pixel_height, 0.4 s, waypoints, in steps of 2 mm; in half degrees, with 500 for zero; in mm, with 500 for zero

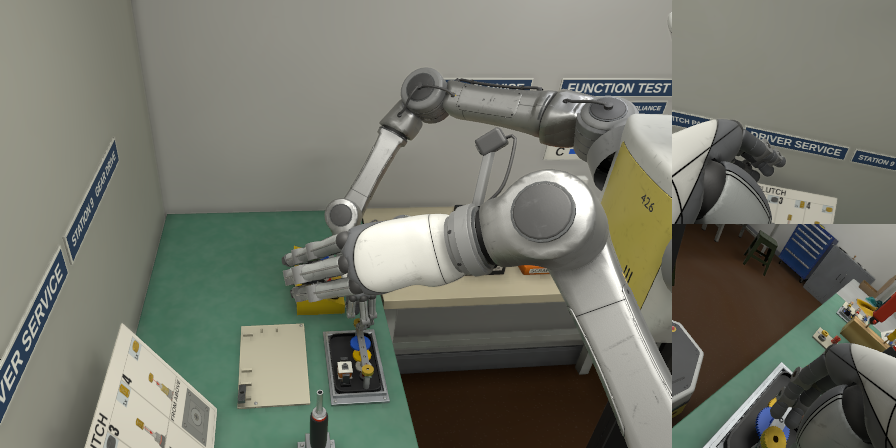R 89 891 937, 0 100 -3, 29 -3 -96, 31, tips 15 27 134, 26 74 136, 7 75 136, -11 43 71. L 26 382 497, -32 67 67, 91 3 41, 104, tips 9 10 133, 25 -112 135, 7 -113 135, -11 -113 131. Camera 1776, 2 56 83, 100 -4 0

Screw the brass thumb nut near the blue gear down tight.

R358316443501396499501t500500500i500500500m500500500r500500500 L344255697500500500500
